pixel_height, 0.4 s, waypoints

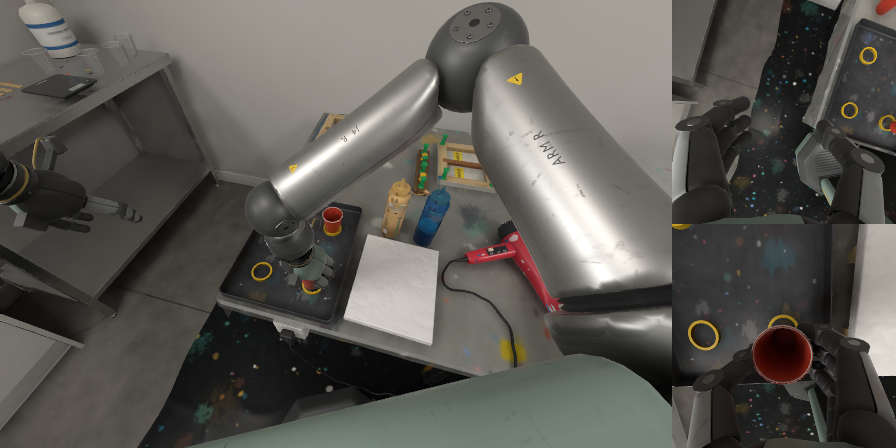R -60 558 302, 5 97 24, 97 1 -25, 47, tips 0 -34 145, 23 23 146, 0 31 146, -23 20 146. L -437 381 328, 1 91 41, 100 -1 -2, 77, tips 0 48 145, 23 -46 147, 0 -46 147, -23 -46 147. Base. Camera 647, 0 78 63, 100 0 0

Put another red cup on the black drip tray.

R310274060500500500485t500505499i500496499m500498499r500497499 L107216265500500500501t500500500i500499500m500499500r500499500
